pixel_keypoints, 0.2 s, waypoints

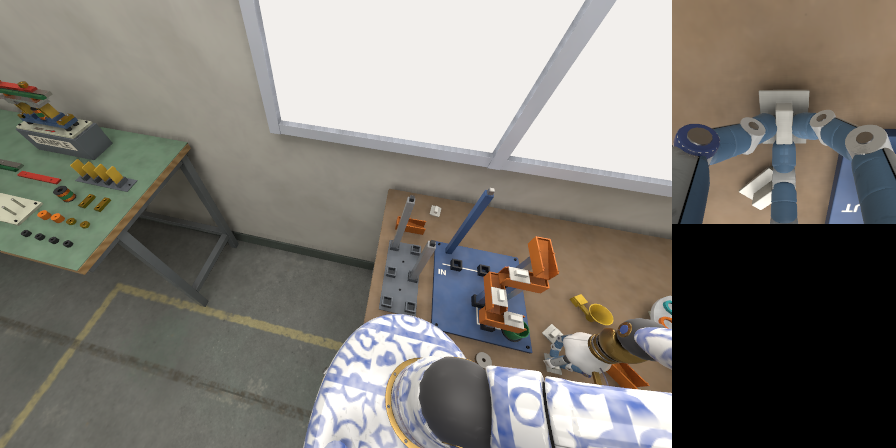R 583 360 712, 0 57 82, -72 -57 39, 11, tips 0 -14 146, 12 7 146, -11 6 146. Base. Camera 814, 0 -57 -82

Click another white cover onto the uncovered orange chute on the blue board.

R757680484725697489717688483t500505498i492496496m506496497 B500500500
